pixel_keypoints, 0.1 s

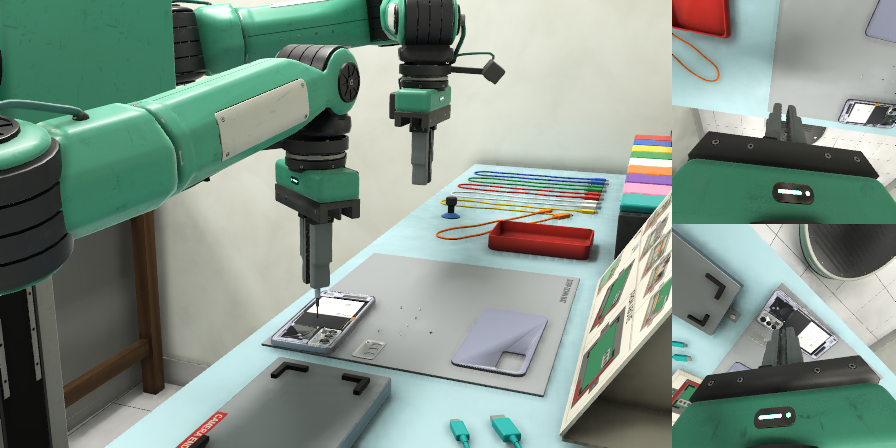R -22 55 813, 0 97 26, -47 -23 85, 8. L 120 -68 1036, 0 96 27, -40 24 -89, 8. Base. Camera 337, 0 -97 -26

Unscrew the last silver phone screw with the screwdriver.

R479423502483587506475578497 L587296500580429498587423502 B500500500
